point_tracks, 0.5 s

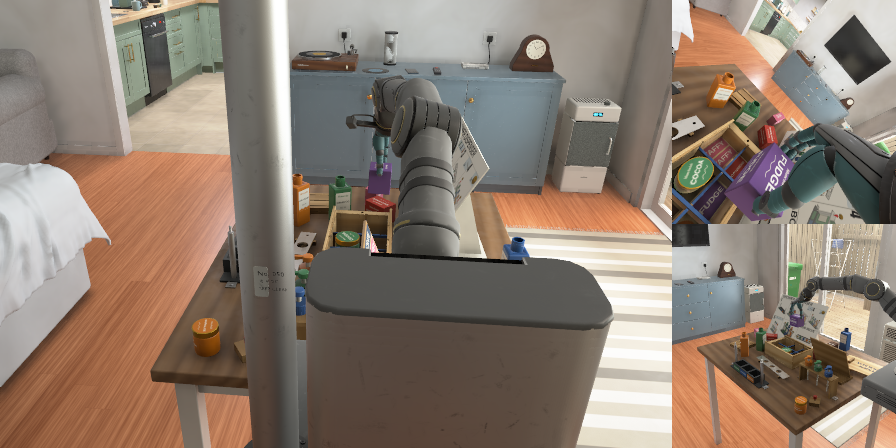R 102 -136 1264, -2 89 45, 10 -44 89, 61, tips 13 1 105, 17 75 106, 4 75 106. Base. Camera 692, 1 -90 -44
0: (382.4, 112.1, 1.210)
1: (378.9, 170.1, 1.227)
2: (379.9, 157.8, 1.300)
3: (0.013, 0.001, 0.105)
4: (0.017, 0.075, 0.106)
5: (0.004, 0.075, 0.106)
base: (0.000, 0.000, 0.000)

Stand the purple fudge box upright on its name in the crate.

0: (380.6, 147.8, 1.247)
1: (377.3, 202.2, 1.271)
2: (378.1, 191.1, 1.330)
3: (0.013, 0.007, 0.106)
4: (0.017, 0.071, 0.106)
5: (0.004, 0.073, 0.106)
